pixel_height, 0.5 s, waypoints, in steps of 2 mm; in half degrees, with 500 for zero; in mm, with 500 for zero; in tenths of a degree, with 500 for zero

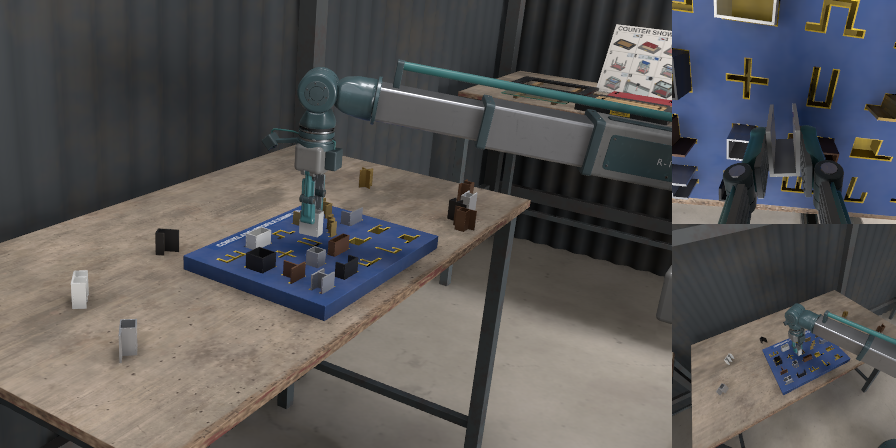R -12 510 1388, 0 100 0, 40 0 92, 21. Base. Camera 1465, 2 36 93, 100 -6 0

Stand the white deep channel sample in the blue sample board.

R310218463501519500480
